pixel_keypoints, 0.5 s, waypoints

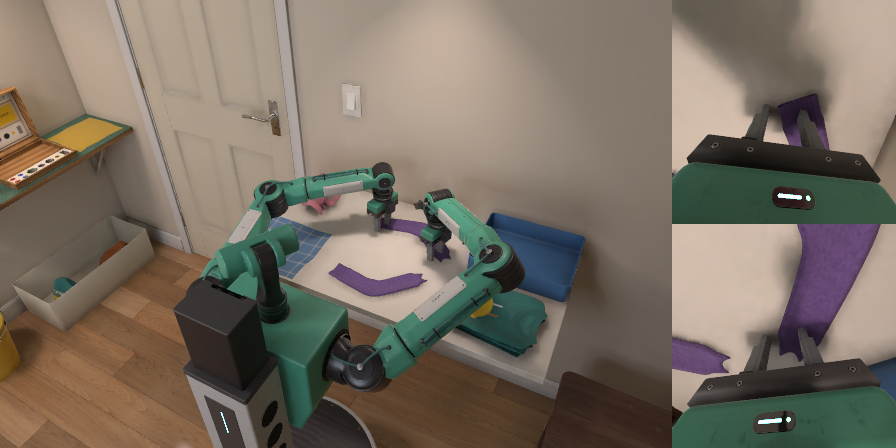R 325 95 1703, 6 78 62, 71 -47 52, 42. L 163 3 1831, 5 76 64, 71 -48 52, 42. Base. Camera 1952, -5 -78 -63

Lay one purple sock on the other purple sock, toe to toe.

R601499502595547505602537499 L546459502550495499542504504 B500500501
